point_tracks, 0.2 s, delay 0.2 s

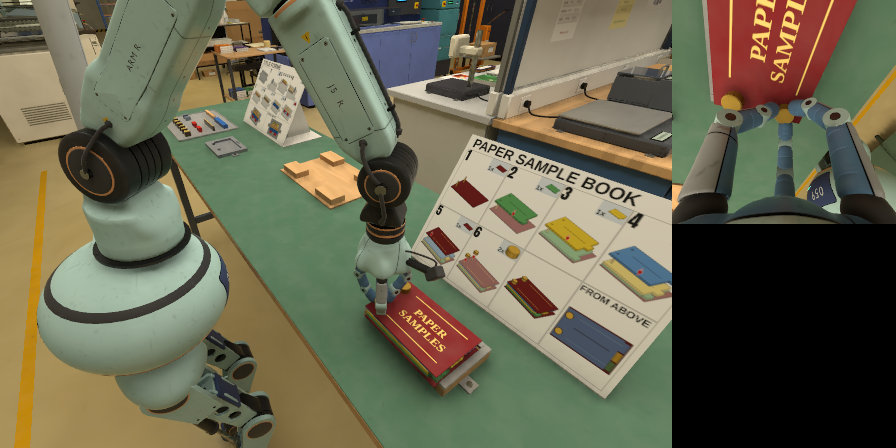R 82 136 607, 4 81 58, -94 23 -27, 15, tips 0 -15 146, 15 6 146, -12 9 146. Base. Camera 527, -2 -82 -58
0: (383.1, 246.8, 0.537)
1: (388.5, 295.0, 0.611)
2: (371.4, 300.5, 0.602)
3: (0.000, -0.015, 0.146)
4: (0.015, 0.006, 0.146)
5: (-0.012, 0.009, 0.146)
base: (0.000, 0.000, 0.000)

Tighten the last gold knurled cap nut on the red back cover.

0: (383.5, 248.4, 0.538)
1: (388.6, 297.4, 0.611)
2: (371.7, 301.2, 0.605)
3: (0.000, 0.008, 0.133)
4: (-0.017, -0.007, 0.125)
5: (0.012, -0.012, 0.125)
